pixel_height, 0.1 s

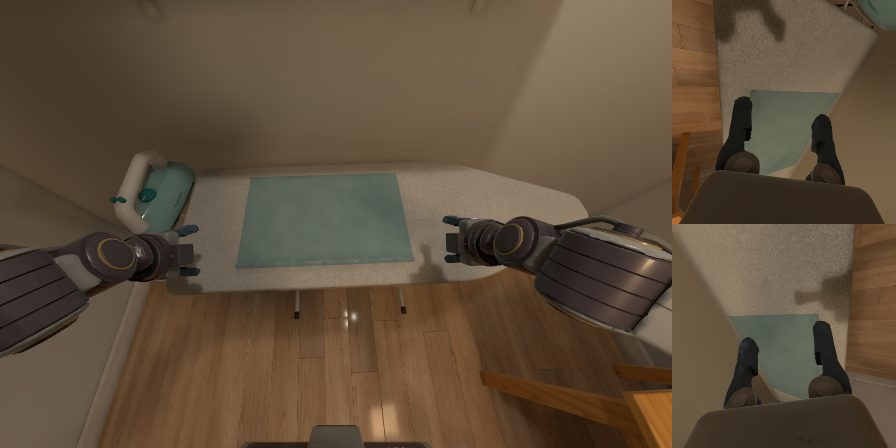R 229 407 173, -2 90 44, 4 44 -90, 62. L -280 407 150, -2 90 44, -4 -44 90, 67. Base. Head 0 63. Camera 667, 0 89 45, 100 0 0

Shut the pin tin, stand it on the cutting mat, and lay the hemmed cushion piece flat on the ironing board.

R454237271494500500510 L186249271494500500505 B500500500 E500500
